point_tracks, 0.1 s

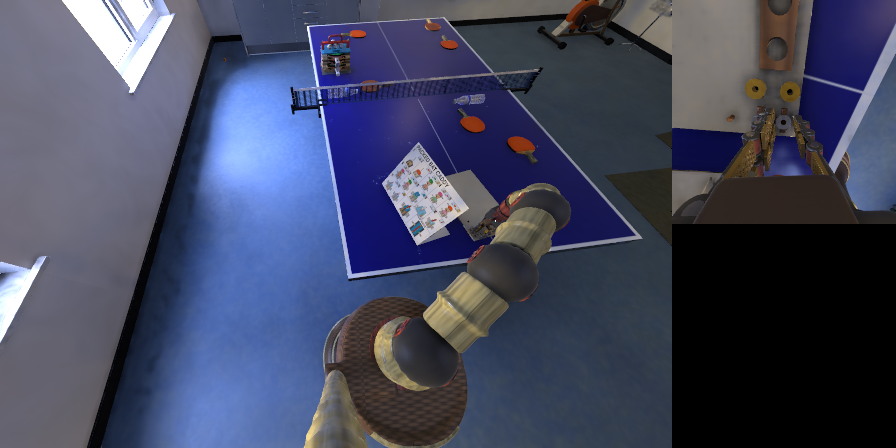R 724 46 1124, 0 49 87, 43 79 -45, 28. Base. Head -3 60. Camera 1039, 0 -49 -87
0: (493.9, 220.0, 1.019)
1: (475.9, 228.3, 1.134)
2: (482.7, 235.9, 1.113)
base: (0.000, 0.000, 0.000)
head: (-0.050, 1.052)

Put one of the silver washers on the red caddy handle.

0: (493.4, 220.5, 1.023)
1: (475.4, 228.7, 1.138)
2: (482.2, 236.3, 1.117)
